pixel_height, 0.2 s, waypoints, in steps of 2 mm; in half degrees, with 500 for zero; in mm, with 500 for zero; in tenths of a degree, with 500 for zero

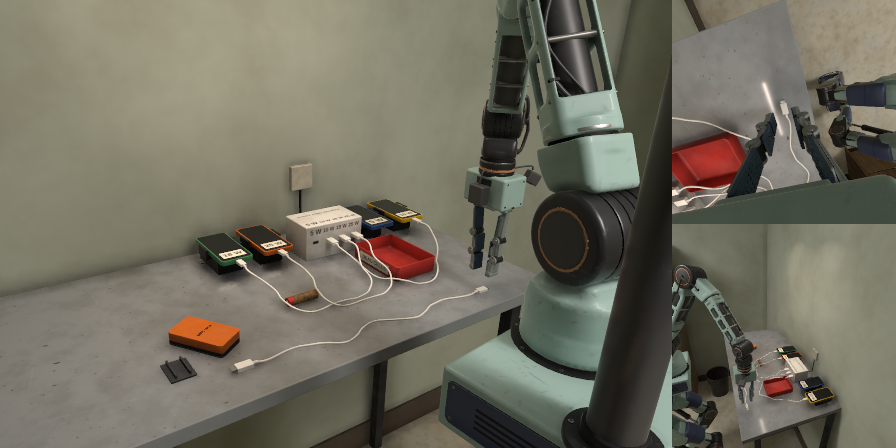R 304 451 987, 1 100 1, 55 0 -84, 29. Base. Camera 1316, 1 36 93, 100 -3 0

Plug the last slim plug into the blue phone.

R483265428500500500494
